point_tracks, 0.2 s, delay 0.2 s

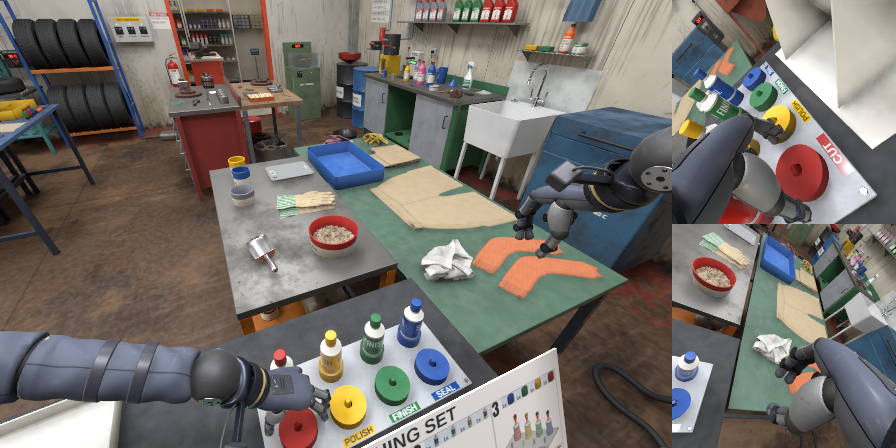R 343 31 509, 0 81 58, -4 -58 81, 32, tips 15 23 124, 24 71 126, 6 71 125, -10 41 66, -22 40 60. L -74 374 559, 0 82 57, -95 18 -25, 88, tips 15 5 125, 24 -99 126, 7 -98 125, -10 -40 66, -21 -39 60. Base. Head 0 35. Camera 1539, 0 -82 -57
0: (564.1, 178.2, 0.440)
1: (541.9, 250.5, 0.488)
2: (524.0, 231.5, 0.531)
3: (0.015, 0.023, 0.124)
4: (0.024, 0.071, 0.126)
5: (0.006, 0.071, 0.125)
6: (-0.010, 0.041, 0.066)
7: (-0.022, 0.040, 0.060)
10: (290.5, 387.7, 0.490)
11: (267.3, 429.3, 0.545)
12: (323.4, 409.6, 0.573)
13: (0.015, 0.005, 0.125)
14: (0.024, -0.099, 0.126)
15: (0.007, -0.098, 0.125)
16: (-0.010, -0.040, 0.066)
17: (-0.021, -0.039, 0.060)
base: (0.000, 0.000, 0.000)
head: (-0.001, 0.612)

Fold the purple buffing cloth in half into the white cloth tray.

0: (564.2, 178.2, 0.439)
1: (542.0, 250.6, 0.488)
2: (524.1, 231.5, 0.531)
3: (0.016, 0.024, 0.124)
4: (0.024, 0.071, 0.125)
7: (-0.022, 0.040, 0.059)
10: (282.0, 365.4, 0.443)
11: (257.5, 413.5, 0.498)
12: (319.1, 392.9, 0.525)
16: (-0.010, -0.040, 0.065)
head: (0.002, 0.613)
